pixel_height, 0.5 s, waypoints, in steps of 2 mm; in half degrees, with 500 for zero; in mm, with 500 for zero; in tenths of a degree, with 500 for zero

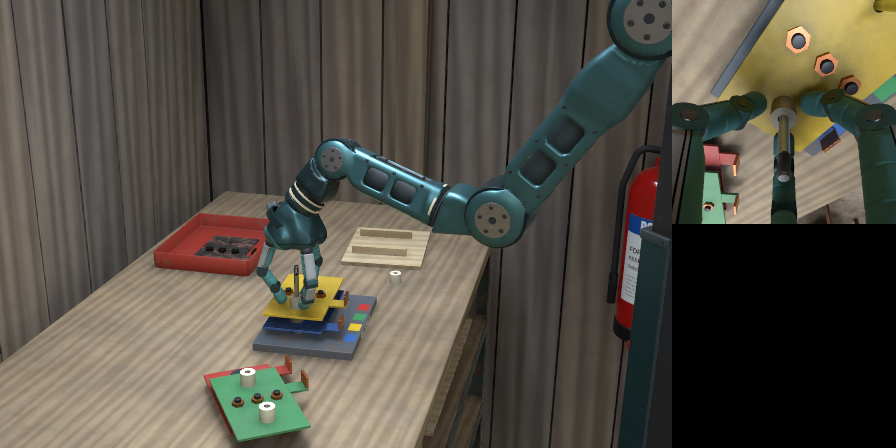R -67 625 1384, 0 100 0, 100 0 -6, 32, tips 0 -25 153, 21 12 153, -21 12 153. Base. Camera 1555, 0 34 94, 100 0 0

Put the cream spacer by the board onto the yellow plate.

R299241510500502501501t500500500i500500500m500500500 B500500500
